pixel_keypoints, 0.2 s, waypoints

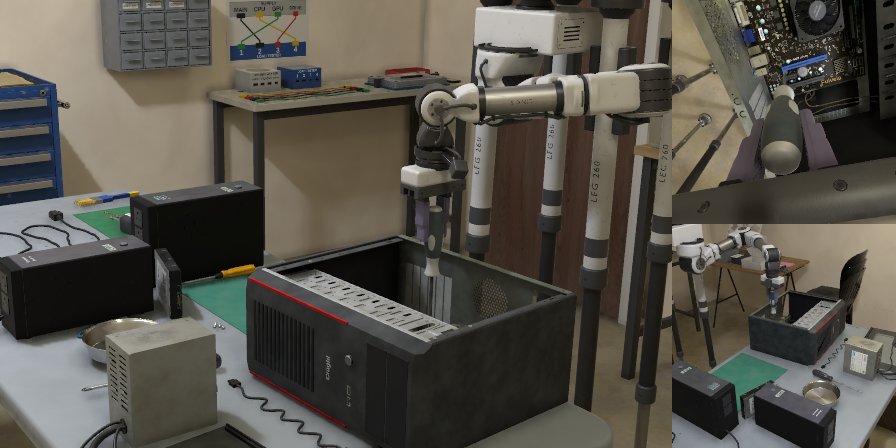R 167 14 1729, -1 95 30, -80 17 -57, 31. Base. Camera 731, 1 -96 -28

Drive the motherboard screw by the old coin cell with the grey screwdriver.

R598413501607513493584514509 B500500500
